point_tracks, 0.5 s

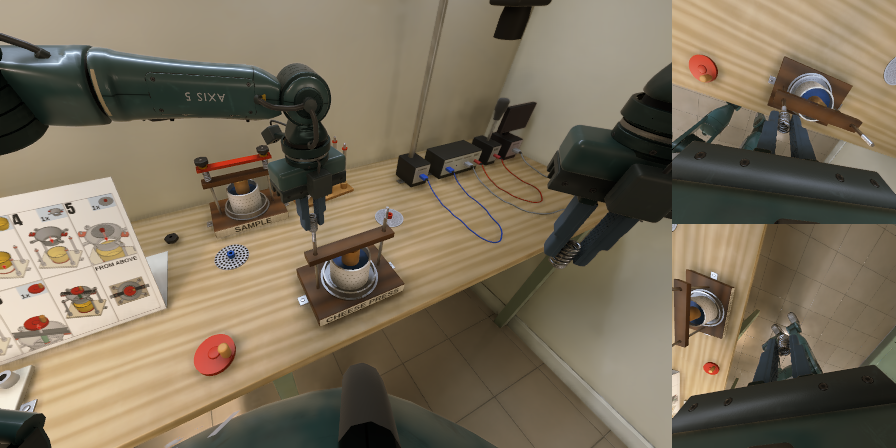R 258 27 291, 0 74 67, 87 34 -37, 17. L -42 -8 470, 0 74 67, 84 -37 40, 17. Base. Head 5 42. Camera 548, 0 -74 -67
0: (657.9, 145.2, 0.210)
1: (548.9, 241.1, 0.297)
2: (588.4, 253.3, 0.284)
10: (306.2, 157.9, 0.390)
11: (320.1, 215.1, 0.478)
12: (302.1, 222.5, 0.463)
base: (0.000, 0.000, 0.000)
head: (0.086, 0.734)

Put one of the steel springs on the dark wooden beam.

0: (657.9, 145.1, 0.210)
1: (550.6, 241.6, 0.297)
2: (586.6, 252.7, 0.285)
10: (306.6, 163.3, 0.396)
11: (319.6, 219.0, 0.484)
12: (303.3, 225.8, 0.470)
head: (0.083, 0.734)
